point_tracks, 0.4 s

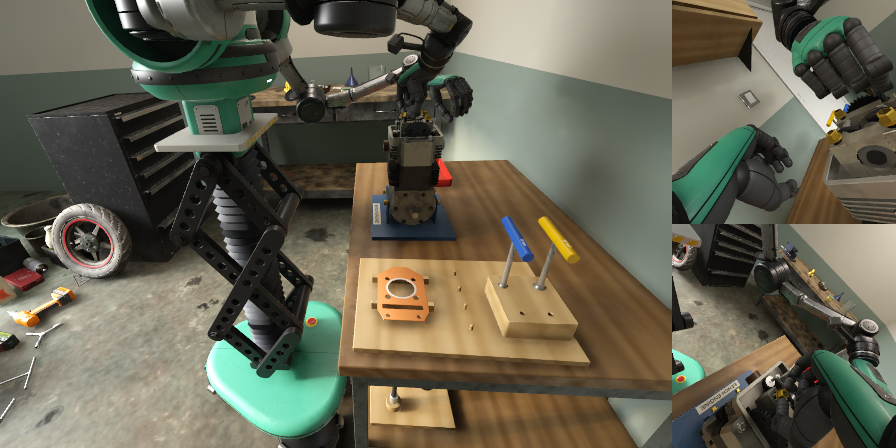R 176 -262 784, 5 83 55, -30 -52 80, 3, tips 17 33 106, 18 59 108, 6 44 65, -10 42 58, -22 41 53. L 313 -292 848, 32 95 -4, -32 15 94, 16, tips 15 -31 124, 21 -62 125, 4 -62 125, -12 -63 122, -28 -65 109. Base. Camera 1242, -6 -86 -51
0: (410.8, 62.6, 0.718)
1: (408.9, 117.9, 0.775)
2: (404.4, 115.6, 0.793)
3: (0.017, 0.033, 0.106)
4: (0.018, 0.059, 0.108)
5: (0.006, 0.044, 0.065)
6: (-0.010, 0.042, 0.058)
7: (-0.022, 0.041, 0.053)
10: (437.5, 71.7, 0.853)
11: (448.1, 116.6, 0.865)
12: (457.0, 110.3, 0.832)
13: (0.015, -0.031, 0.124)
14: (0.021, -0.062, 0.125)
15: (0.004, -0.062, 0.125)
16: (-0.012, -0.063, 0.122)
17: (-0.028, -0.065, 0.109)
base: (0.000, 0.000, 0.000)

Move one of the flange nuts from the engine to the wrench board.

0: (410.9, 58.6, 0.715)
1: (408.6, 114.3, 0.773)
2: (404.7, 112.4, 0.789)
3: (0.017, 0.036, 0.105)
4: (0.019, 0.055, 0.107)
5: (0.006, 0.044, 0.067)
6: (-0.010, 0.042, 0.060)
7: (-0.021, 0.040, 0.054)
10: (437.4, 71.7, 0.853)
11: (448.0, 116.6, 0.866)
12: (457.0, 110.2, 0.832)
16: (-0.012, -0.062, 0.122)
17: (-0.028, -0.064, 0.109)
